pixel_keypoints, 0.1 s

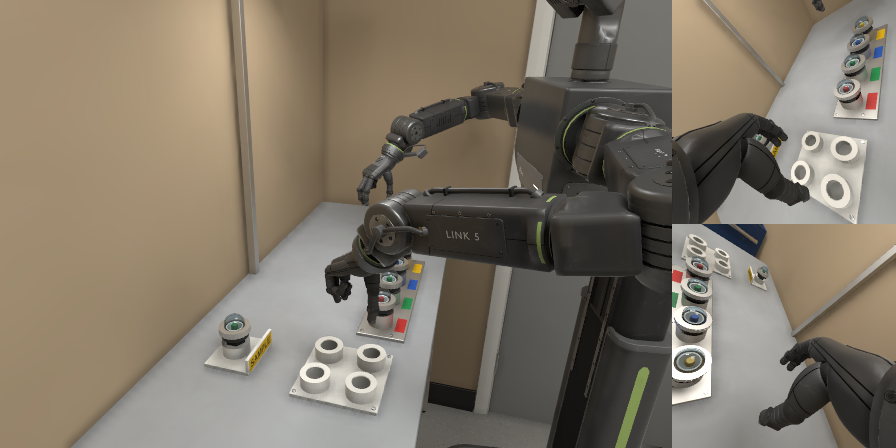R 110 -67 1225, -1 93 36, -88 17 -45, 62, tips 13 2 104, 20 77 105, 5 76 105, -8 33 55, -18 33 50. L 31 127 713, -1 93 37, 60 30 -74, 62, tips 13 -2 105, 20 -77 105, 6 -77 105, -8 -34 55, -18 -32 50. Base. Camera 547, 1 -93 -37

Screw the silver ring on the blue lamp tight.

R539396511551457512524465509t500500500i500500500m500500500r500500500l500500499 L518527489536649492498617485t500500500i500500500m500500500r500500499l500500500 B500500500
